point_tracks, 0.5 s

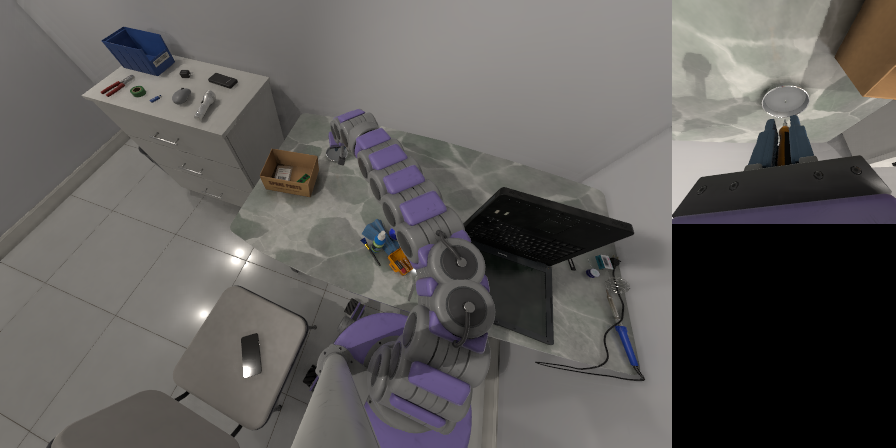R 15 -320 929, -7 -6 100, -99 13 -6, 19. Base. Camera 795, 0 -45 -90
0: (341.6, 136.4, 0.810)
1: (343.4, 145.2, 0.930)
2: (334.0, 146.3, 0.928)
base: (0.000, 0.000, 0.000)

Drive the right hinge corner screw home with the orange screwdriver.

0: (338.8, 140.0, 0.850)
1: (338.5, 148.1, 0.970)
2: (333.9, 148.6, 0.969)
